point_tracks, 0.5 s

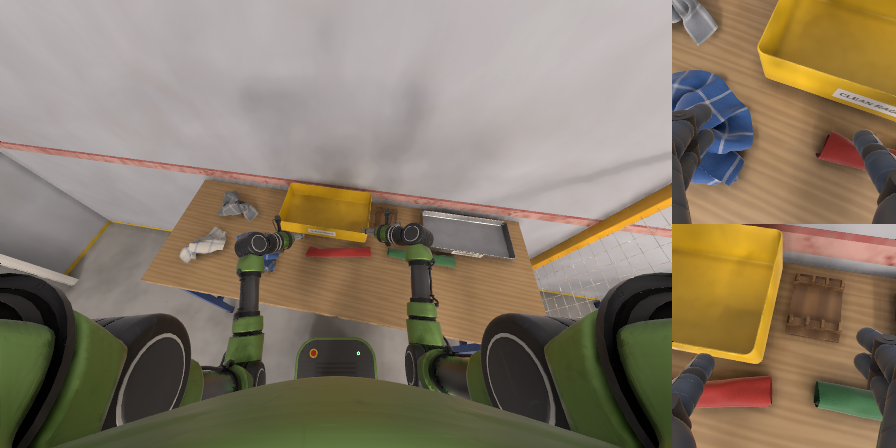R 181 15 911, 1 -14 99, 99 -10 -2, 118, tips 0 -68 146, 12 67 147, -12 67 147. L -203 48 890, -11 -6 99, 99 -6 11, 117, tips 0 68 145, 12 -67 147, -12 -67 147. Base. Head 0 58. Camera 957, 0 -53 -85
0: (386.1, 232.0, 0.792)
1: (362.7, 228.4, 0.912)
2: (396.6, 225.0, 0.910)
3: (0.000, -0.068, 0.146)
4: (0.012, 0.067, 0.147)
5: (-0.012, 0.067, 0.147)
10: (280.0, 239.1, 0.771)
11: (301.5, 234.1, 0.898)
12: (266.3, 236.2, 0.883)
13: (0.000, 0.068, 0.145)
14: (0.012, -0.067, 0.147)
15: (-0.012, -0.067, 0.147)
base: (0.000, 0.000, 0.000)
head: (-0.001, 1.014)

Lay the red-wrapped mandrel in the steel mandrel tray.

0: (384.2, 236.7, 0.790)
1: (362.1, 234.6, 0.909)
2: (391.0, 228.2, 0.910)
3: (0.000, -0.054, 0.148)
4: (0.012, 0.056, 0.149)
5: (-0.012, 0.057, 0.149)
10: (282.6, 241.2, 0.774)
11: (304.4, 238.2, 0.898)
12: (271.6, 235.8, 0.890)
13: (0.000, 0.064, 0.146)
14: (0.012, -0.064, 0.147)
15: (-0.012, -0.063, 0.147)
